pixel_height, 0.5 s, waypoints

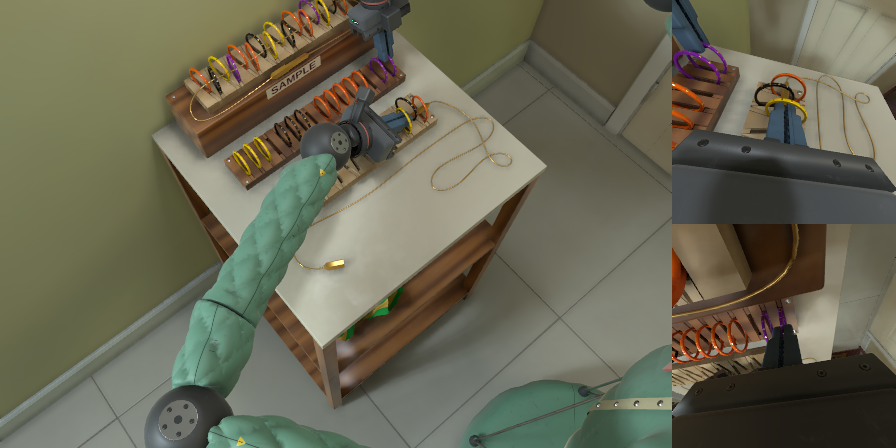R 75 955 809, 16 97 -20, 78 0 63, 3. L 107 982 670, 70 43 57, 63 0 -78, 4. Camera 1017, -2 91 42, 100 2 0

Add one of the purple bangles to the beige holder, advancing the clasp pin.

R386046083500500500497 L394119035500500500496
